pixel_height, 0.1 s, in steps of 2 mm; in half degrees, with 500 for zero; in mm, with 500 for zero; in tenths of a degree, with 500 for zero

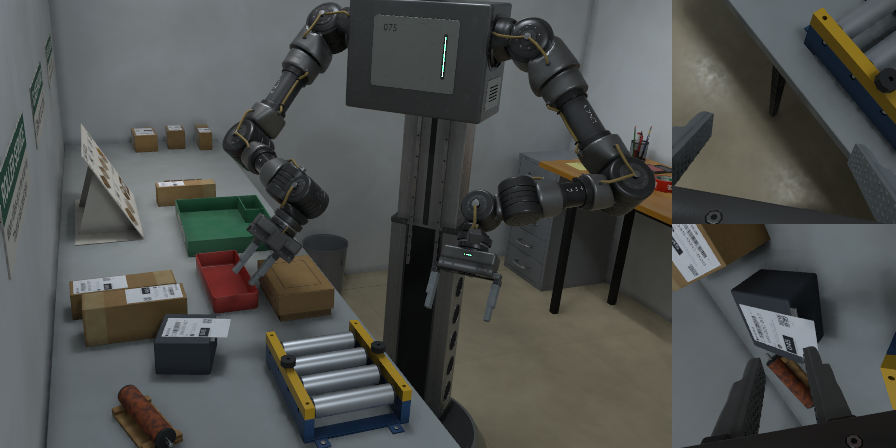R -166 604 1285, -59 72 -36, 77 64 3, 32. L 268 618 1190, -24 82 -52, -88 4 47, 110. Base. Camera 1570, 1 35 94, 100 -4 0

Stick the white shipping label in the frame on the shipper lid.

R244275481 L457308476
